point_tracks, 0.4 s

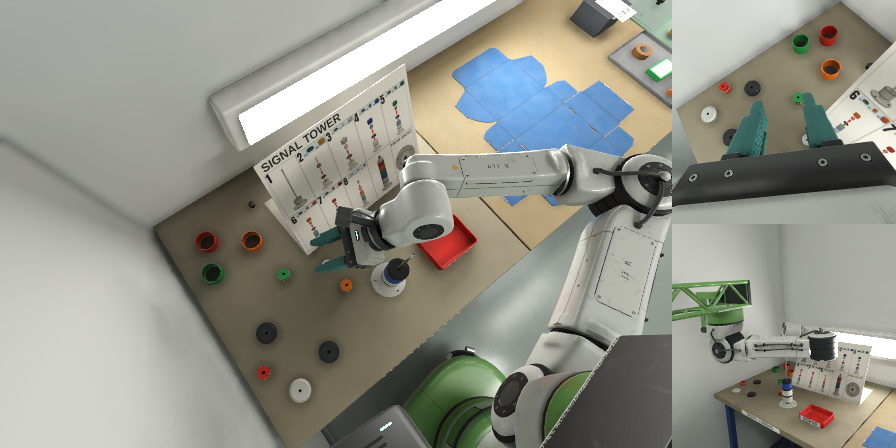R -28 60 646, -74 35 57, -19 -93 33, 43. Base. Camera 860, 2 -33 -94
0: (370.5, 233.7, 0.578)
1: (323.3, 270.1, 0.636)
2: (317.7, 238.9, 0.656)
base: (0.000, 0.000, 0.000)

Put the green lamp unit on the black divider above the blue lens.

0: (334.0, 243.4, 0.656)
1: (295.8, 273.7, 0.719)
2: (292.7, 245.8, 0.739)
